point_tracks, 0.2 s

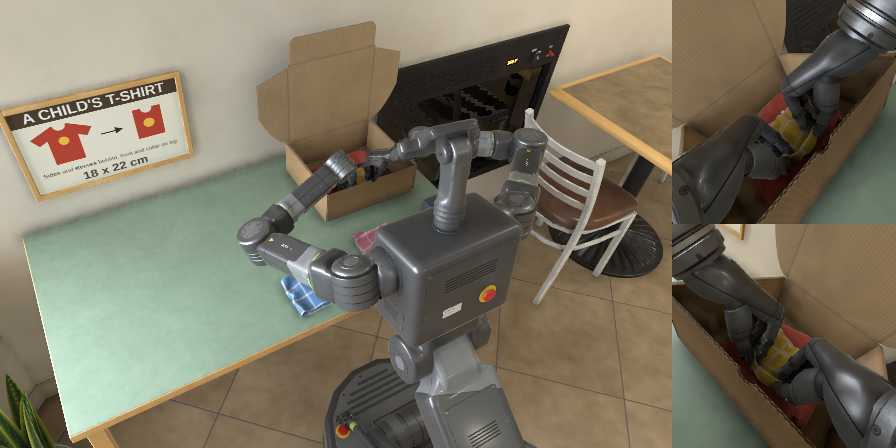R 109 -137 1704, -25 77 58, -75 -54 38, 0, tips 15 37 125, 20 51 126, 4 51 126, -12 47 121, -28 49 109. L 52 -115 1680, 18 63 76, 10 76 -65, 0, tips 14 -41 125, 22 -53 126, 4 -54 126, -13 -47 121, -28 -49 109. Base. Camera 1157, 4 -70 -71
0: (380.9, 147.1, 1.634)
1: (371.9, 181.1, 1.700)
2: (367.0, 177.9, 1.708)
3: (0.015, 0.037, 0.125)
4: (0.020, 0.051, 0.126)
5: (0.004, 0.051, 0.126)
6: (-0.012, 0.047, 0.121)
7: (-0.028, 0.049, 0.109)
10: (345.2, 158.3, 1.589)
11: (352.0, 188.2, 1.673)
12: (351.2, 183.6, 1.686)
13: (0.014, -0.041, 0.125)
14: (0.022, -0.053, 0.126)
15: (0.004, -0.054, 0.126)
16: (-0.013, -0.047, 0.121)
17: (-0.028, -0.049, 0.109)
base: (0.000, 0.000, 0.000)

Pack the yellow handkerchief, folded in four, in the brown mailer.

0: (380.4, 147.4, 1.636)
1: (372.4, 182.1, 1.700)
2: (367.4, 179.1, 1.708)
3: (0.018, 0.059, 0.117)
4: (0.020, 0.039, 0.121)
5: (0.004, 0.044, 0.123)
6: (-0.012, 0.047, 0.122)
7: (-0.027, 0.050, 0.109)
10: (344.6, 158.3, 1.591)
11: (352.2, 188.8, 1.673)
12: (351.4, 184.4, 1.686)
13: (0.016, -0.050, 0.122)
14: (0.021, -0.045, 0.123)
15: (0.004, -0.052, 0.125)
